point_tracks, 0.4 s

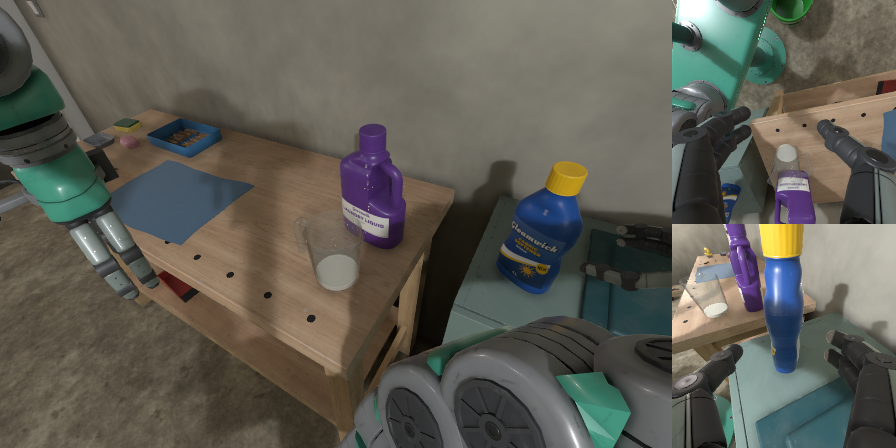R 438 44 529, -48 -18 86, 82 -44 37, 92, tips 0 -55 145, 12 54 147, -12 54 146. L -251 45 399, 11 75 65, -66 -43 61, 74, tips 0 46 145, 12 -44 147, -12 -45 147. Camera 1483, -8 -74 -67
0: (722.1, 274.3, 0.426)
1: (591.5, 268.1, 0.509)
2: (628.0, 235.1, 0.550)
3: (0.000, -0.055, 0.145)
4: (0.012, 0.054, 0.147)
5: (-0.012, 0.054, 0.146)
10: (61.8, 176.0, 0.321)
11: (115.8, 242.3, 0.427)
12: (137.3, 281.9, 0.370)
13: (0.000, 0.046, 0.145)
14: (0.012, -0.044, 0.147)
15: (-0.012, -0.045, 0.147)

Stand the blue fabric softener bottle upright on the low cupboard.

done
